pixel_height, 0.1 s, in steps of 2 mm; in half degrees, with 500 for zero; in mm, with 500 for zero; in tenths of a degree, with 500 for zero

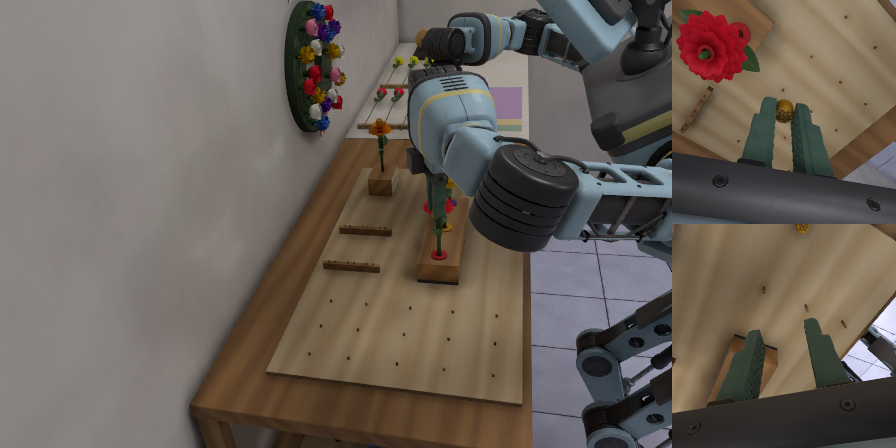R 211 586 1296, 6 99 -9, 92 -2 40, 34. L 119 534 886, 1 100 0, 19 0 -98, 15. Base. Camera 1545, -5 53 85, 99 10 0

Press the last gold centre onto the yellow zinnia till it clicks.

R452141459506510503500 L433186513501508500485 B500500500
